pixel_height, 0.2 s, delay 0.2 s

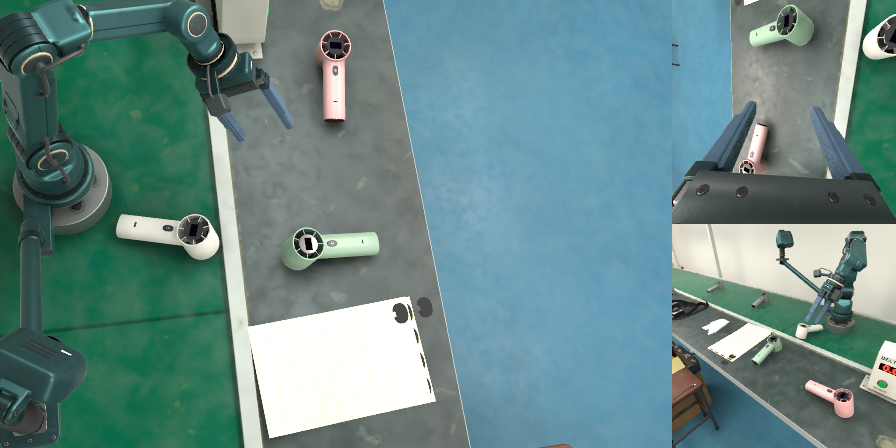R 46 1079 532, 47 86 -19, -88 46 -10, 69. Camera 1260, 14 93 33, 99 -14 0

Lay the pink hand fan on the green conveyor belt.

R299083147531500506500
